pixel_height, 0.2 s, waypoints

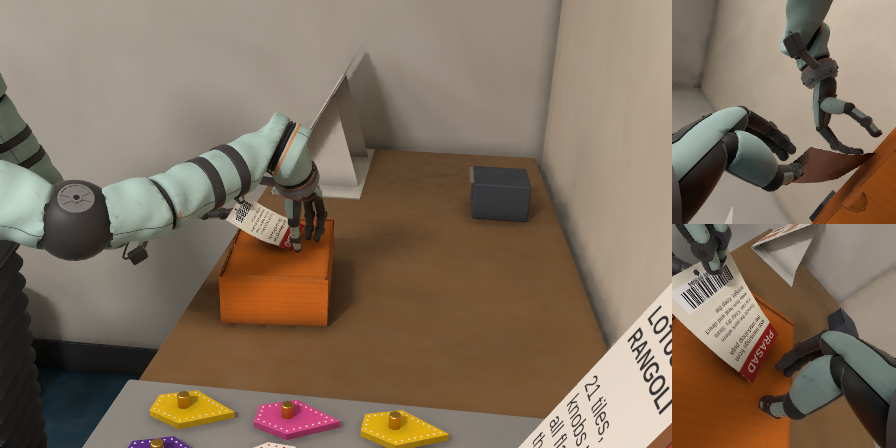R -40 460 1056, 0 100 0, 40 -1 92, 34, tips 13 17 105, 17 62 106, 4 64 106. L -152 422 1100, 91 36 22, -38 92 5, 12, tips 12 -27 104, 17 -51 105, 5 -51 104. Base. Camera 556, 1 38 92, 100 -2 0

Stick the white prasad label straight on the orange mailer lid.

R301234103500518500480t501510498i500492498m500496499 L238183150500500500510t501507501i500495500m499496500 B500500500
